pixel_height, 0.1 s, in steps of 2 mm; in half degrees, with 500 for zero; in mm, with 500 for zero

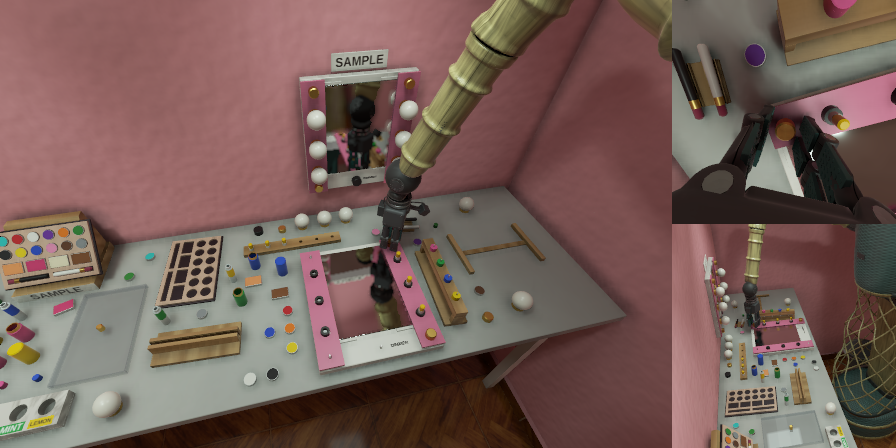R 161 687 607, -1 100 0, -37 0 -93, 36. Camera 1541, 0 72 70, 100 0 0

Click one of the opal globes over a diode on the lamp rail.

R391237430
